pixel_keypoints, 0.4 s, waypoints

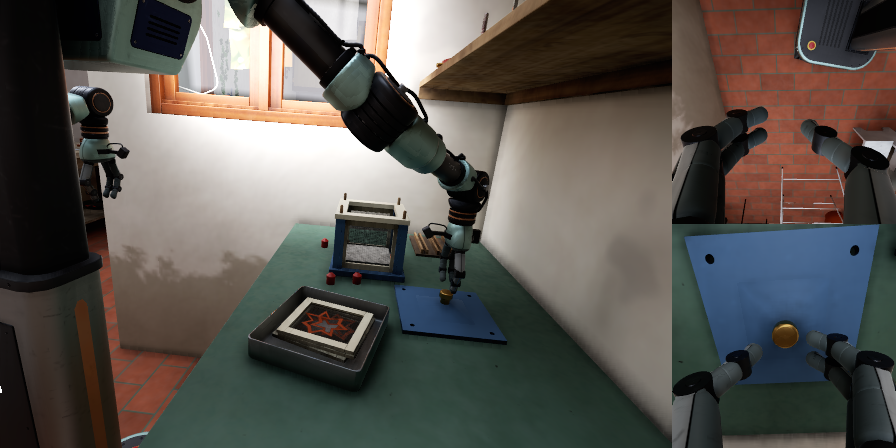R 276 137 841, -7 96 28, 8 -28 96, 42, tips 0 -30 145, 12 29 147, -12 29 147. L -623 -80 932, -9 95 31, -16 29 -94, 32, tips 0 25 145, 12 -24 147, -12 -24 147. Base. Camera 437, 7 -96 -28

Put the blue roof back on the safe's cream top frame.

R620519503614596507609581499t500500500i500500499m500500499 L262386500259458496276451504t500500500i500500500m500500500 B500500500
